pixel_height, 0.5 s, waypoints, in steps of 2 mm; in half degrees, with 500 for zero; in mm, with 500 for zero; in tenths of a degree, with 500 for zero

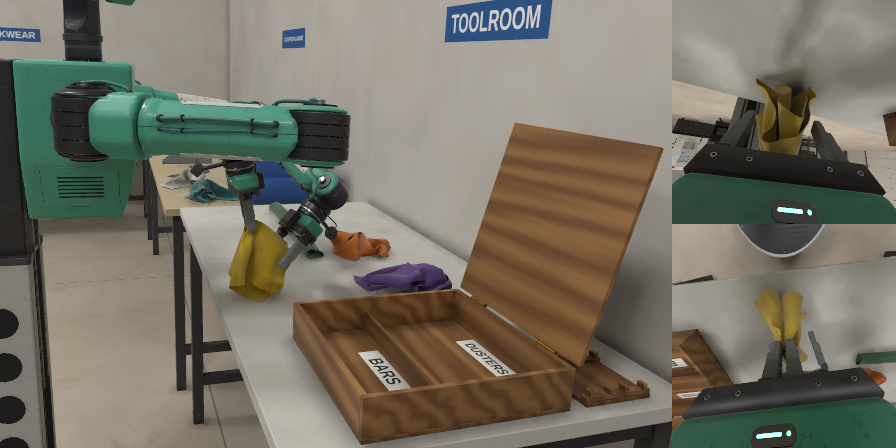R -179 357 1400, 17 98 7, -37 0 93, 7. L -126 444 1432, -60 71 -38, 52 -1 -85, 84. Base. Camera 1378, 1 24 97, 100 -4 0

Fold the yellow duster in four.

R249223510500500500498 L270260463500500500486 B500500500
